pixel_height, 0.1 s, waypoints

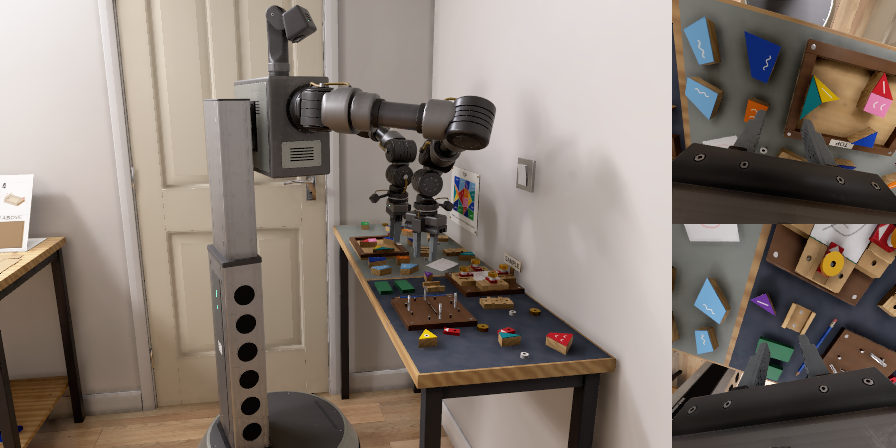R 247 431 1409, 0 100 0, 71 0 -70, 41. L 190 447 1673, -6 100 -1, -13 0 99, 50. Base. Camera 527, 0 23 97, 100 1 0

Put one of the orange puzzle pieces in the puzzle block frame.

R438262096500505500500 L396245059501507494500 B500500500
